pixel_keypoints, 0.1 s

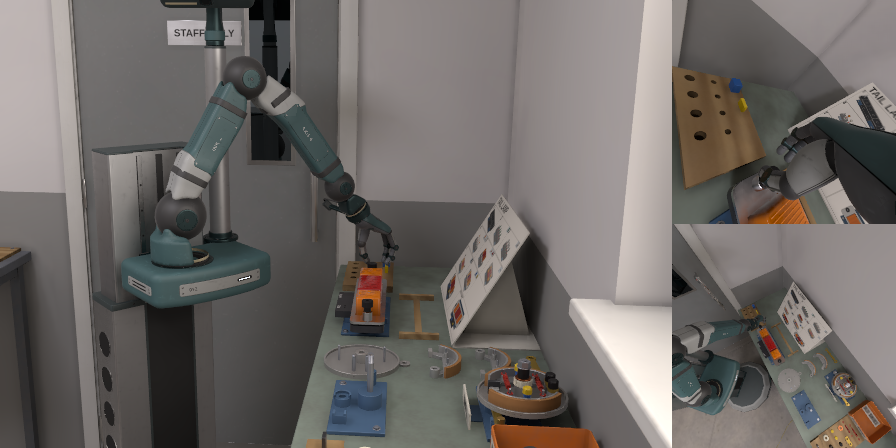R 103 95 1969, 0 98 21, 89 -9 44, 31, tips 31 31 121, 24 77 125, 6 77 126. Base. Camera 627, 1 -97 -23

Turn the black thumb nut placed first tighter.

R536488505525558496548553505t475475502i500500500m500500500 B500500499
